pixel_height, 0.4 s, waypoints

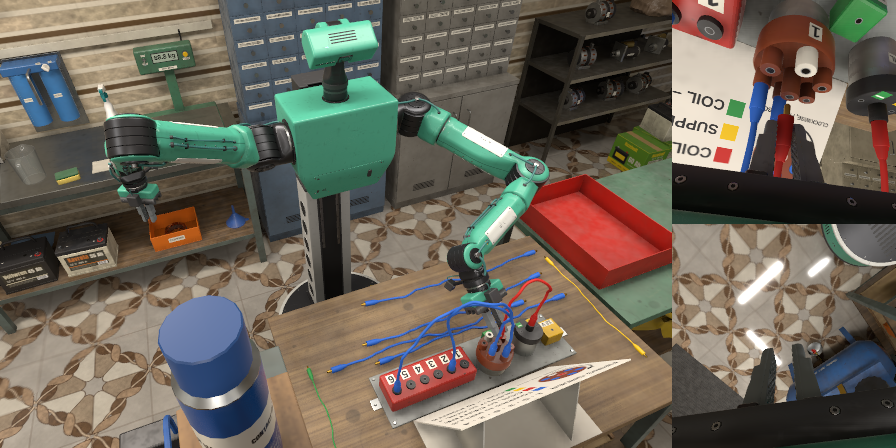R -628 888 1093, 0 100 0, 99 -1 -15, 17. L 392 971 695, 41 71 -57, 81 0 58, 15. Base. Camera 1128, -2 65 76, 100 3 0

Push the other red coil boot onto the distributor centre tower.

R148216239 L498331146500500500485 B500500500
